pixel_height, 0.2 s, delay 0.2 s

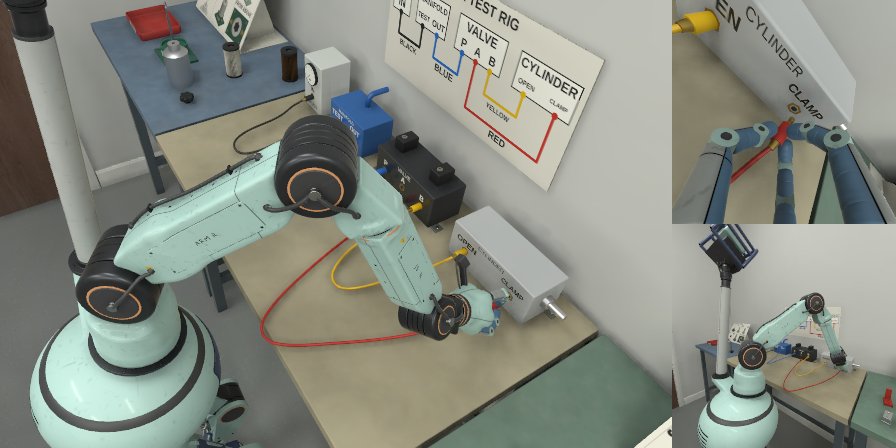R 340 872 599, 68 57 46, 67 -22 -71, 13, tips 0 -17 146, 10 6 144, -11 8 145. Base. Camera 924, 2 73 68, 100 -2 0

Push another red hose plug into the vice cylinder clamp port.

R493305053500500500487t500504498i501501500m503496498
